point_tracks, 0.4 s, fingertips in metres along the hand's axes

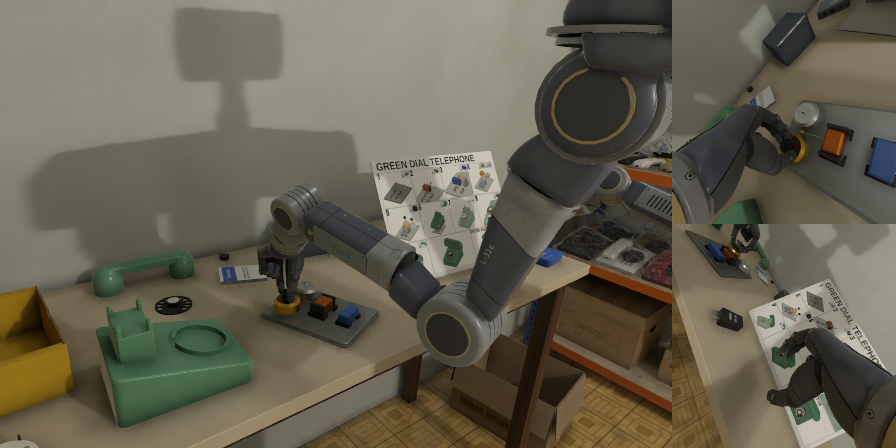R 391 46 1033, -25 77 59, -92 -39 11, 63, tips 14 7 125, 24 85 125, 6 86 126, -9 40 66, -21 39 59. L -95 132 900, -5 94 33, 34 32 -88, 17, tips 17 -31 124, 24 -62 125, 7 -64 124, -10 -40 62, -21 -40 56. Base. Camera 489, 5 -94 -34
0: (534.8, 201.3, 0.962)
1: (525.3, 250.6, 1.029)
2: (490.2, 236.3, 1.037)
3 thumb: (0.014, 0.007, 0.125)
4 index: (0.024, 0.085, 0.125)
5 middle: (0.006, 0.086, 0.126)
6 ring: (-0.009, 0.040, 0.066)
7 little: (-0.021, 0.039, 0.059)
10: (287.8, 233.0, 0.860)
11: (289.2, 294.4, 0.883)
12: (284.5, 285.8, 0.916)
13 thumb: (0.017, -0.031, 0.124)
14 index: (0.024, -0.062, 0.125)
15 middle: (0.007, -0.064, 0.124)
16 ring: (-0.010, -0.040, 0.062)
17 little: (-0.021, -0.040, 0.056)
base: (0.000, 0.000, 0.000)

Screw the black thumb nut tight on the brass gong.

0: (534.7, 201.4, 0.963)
1: (525.3, 250.8, 1.029)
2: (490.0, 236.4, 1.038)
3 thumb: (0.015, 0.007, 0.125)
4 index: (0.024, 0.086, 0.125)
6 ring: (-0.010, 0.040, 0.066)
7 little: (-0.021, 0.040, 0.060)
10: (287.6, 232.6, 0.861)
11: (283.4, 291.7, 0.892)
12: (289.9, 287.4, 0.910)
13 thumb: (0.015, -0.042, 0.121)
14 index: (0.023, -0.057, 0.124)
15 middle: (0.007, -0.060, 0.124)
16 ring: (-0.010, -0.041, 0.058)
17 little: (-0.021, -0.040, 0.053)
